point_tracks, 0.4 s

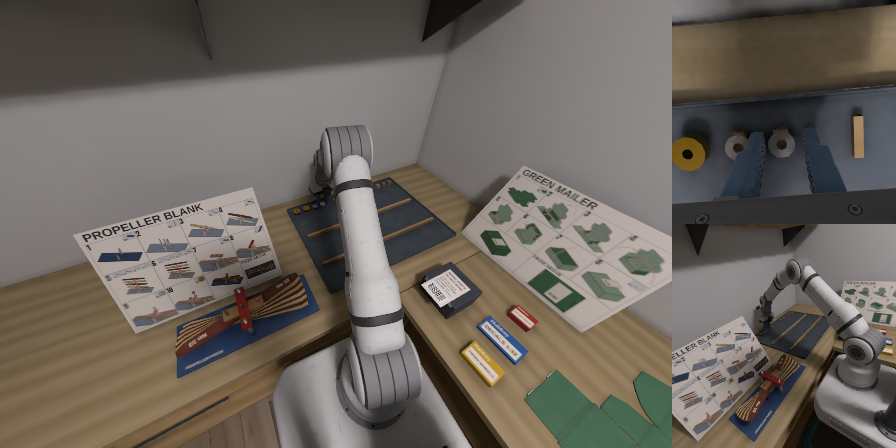R -59 -100 987, -8 58 81, 89 -32 31, 30. Base. Camera 660, 0 -70 -71
0: (322.5, 180.2, 0.890)
1: (316.5, 201.9, 0.979)
2: (326.8, 198.6, 0.995)
base: (0.000, 0.000, 0.000)

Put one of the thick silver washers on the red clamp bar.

0: (322.5, 180.5, 0.891)
1: (319.6, 201.2, 0.985)
2: (323.7, 199.9, 0.991)
